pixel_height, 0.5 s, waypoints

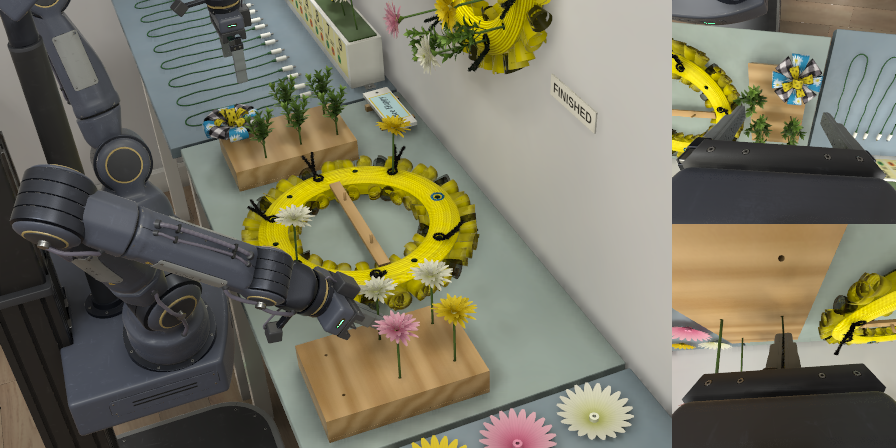R -42 1046 1107, 66 71 27, -37 0 93, 1. L -294 901 1722, 0 100 0, -32 0 95, 110. Base. Camera 1136, -6 61 79, 99 10 0

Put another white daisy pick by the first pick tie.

R377279155500500500499 L233062235500500499500 B500500500
